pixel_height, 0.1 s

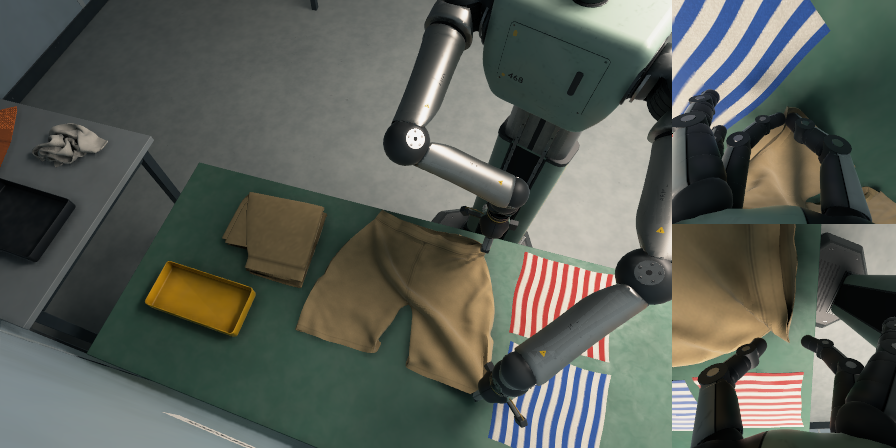R 326 1199 566, -1 100 0, 34 0 94, 40, tips 0 -30 145, 23 103 129, 0 28 147, -23 103 129. L 273 1227 147, 1 100 0, -94 1 -35, 0, tips 0 11 145, 23 -78 145, 0 -5 146, -23 -78 145. Base. Camera 1280, -9 88 47, 100 10 0

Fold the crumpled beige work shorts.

R484240067500500500501t500500500i500500499m500500500r500499500 L488391053t500472484i500500500m500539471r500500500 B500500500
